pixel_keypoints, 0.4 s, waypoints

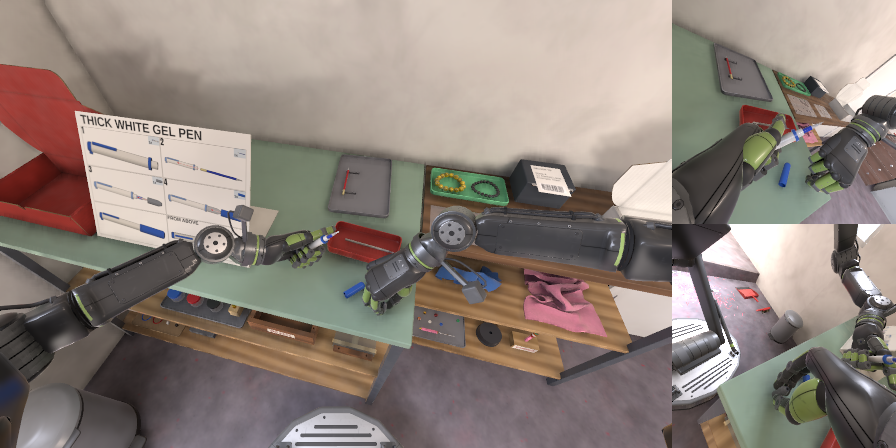R 98 168 575, 1 66 75, -96 21 -17, 4, tips 16 36 124, 24 55 125, 6 54 125, -10 41 57, -22 41 53. L -14 88 569, 81 58 -4, -41 53 -74, 0, tips 54 -100 78, 23 -46 56, 5 -44 52, -13 -42 46, -29 -42 45. Base. Head 0 49. Camera 569, 0 -66 -76

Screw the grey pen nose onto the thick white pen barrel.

R557560448549602466541607464t500511496i498494498m499496498r500501499l500501499 L445512500i500499499m500498500r500499499l500499499 B500500500 E500500
